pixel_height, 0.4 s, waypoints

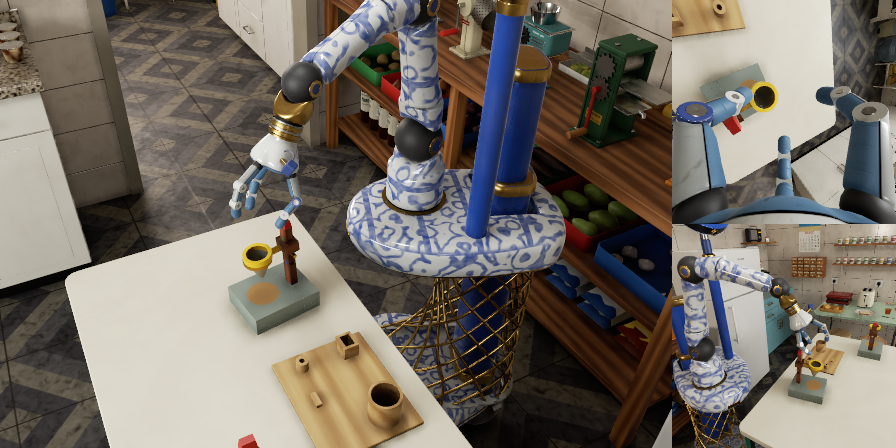R -151 744 991, -35 86 -37, -92 -26 29, 80, tips 0 -48 147, 42 24 147, -41 24 147. Base. Camera 995, 0 62 79, 100 0 0

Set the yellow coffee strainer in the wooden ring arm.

R259192287503497500499t500500500i500499500m500500500 B500500500
